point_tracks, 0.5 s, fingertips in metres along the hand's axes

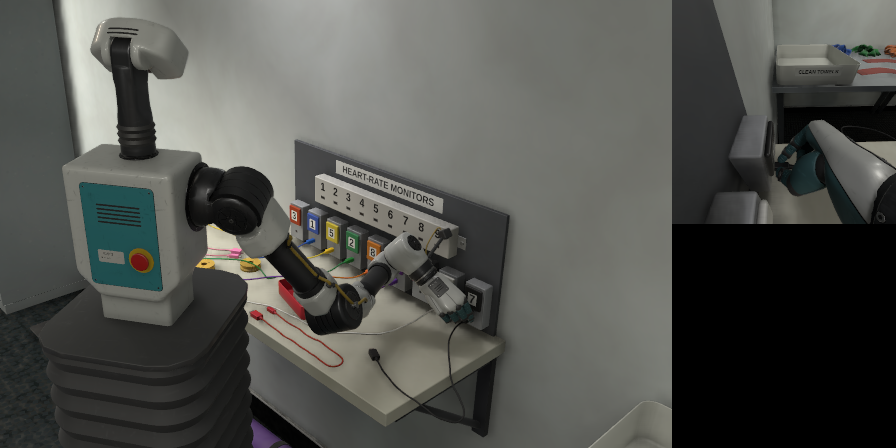R 316 222 1750, 51 65 56, 40 40 -82, 0, tips 11 38 123, 16 57 126, 6 45 63, -10 43 56, -22 42 51. Base. Camera 1829, 1 -91 -41
0: (444.8, 285.4, 1.683)
1: (463.8, 313.1, 1.759)
2: (468.4, 317.3, 1.742)
3 thumb: (0.011, 0.038, 0.123)
4 index: (0.016, 0.057, 0.126)
5 middle: (0.006, 0.045, 0.063)
6 ring: (-0.010, 0.043, 0.056)
7 little: (-0.022, 0.042, 0.051)
base: (0.000, 0.000, 0.000)

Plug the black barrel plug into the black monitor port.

0: (449.6, 285.5, 1.671)
1: (463.5, 314.5, 1.752)
2: (469.1, 318.2, 1.736)
3 thumb: (0.025, 0.066, 0.110)
4 index: (0.023, 0.025, 0.108)
5 middle: (0.006, 0.045, 0.062)
6 ring: (-0.011, 0.043, 0.056)
7 little: (-0.021, 0.041, 0.052)
base: (0.000, 0.000, 0.001)
